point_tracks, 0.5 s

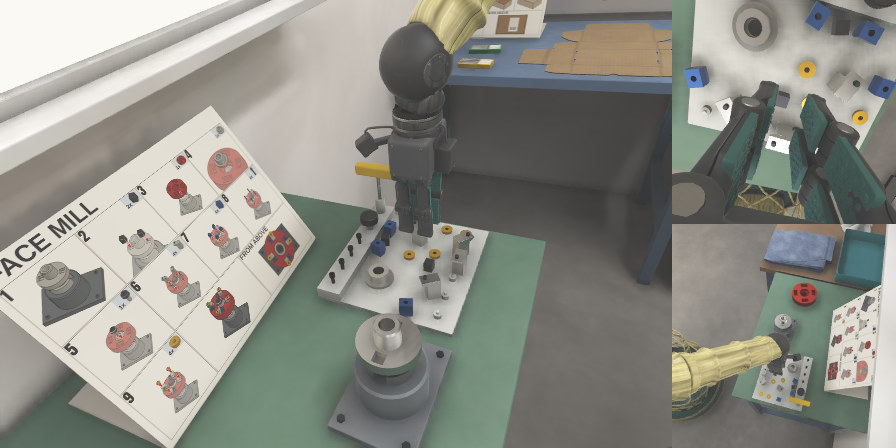R 127 -11 653, 14 78 61, 48 -59 65, 22. Base. Camera 522, -14 -78 -61
0: (416.9, 145.2, 0.581)
1: (413.7, 224.2, 0.640)
2: (423.5, 208.2, 0.667)
base: (0.000, 0.000, 0.000)

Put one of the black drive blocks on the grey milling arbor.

0: (416.1, 168.3, 0.606)
1: (413.0, 242.2, 0.666)
2: (422.7, 226.1, 0.693)
